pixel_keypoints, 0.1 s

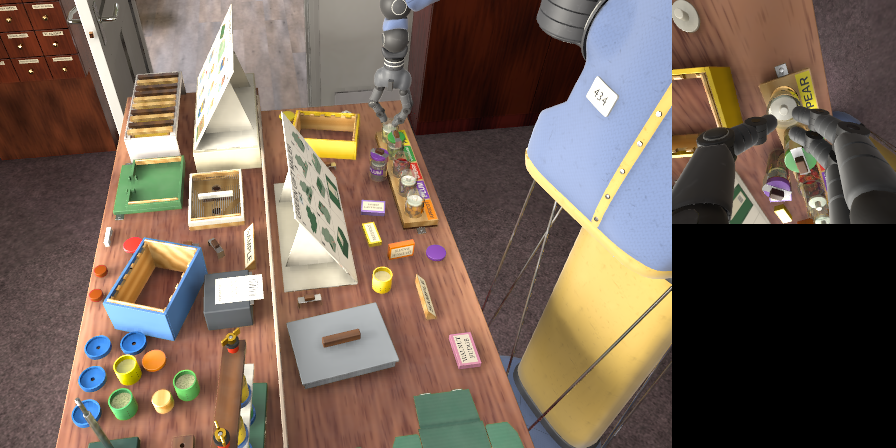R 172 -338 1806, 1 72 69, 97 15 -18, 17, tips 0 -20 177, 15 20 178, -15 18 178. Base. Camera 1956, 0 -70 -72

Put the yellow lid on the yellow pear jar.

R554285497545335498560338497t500498500i500501500m500503500
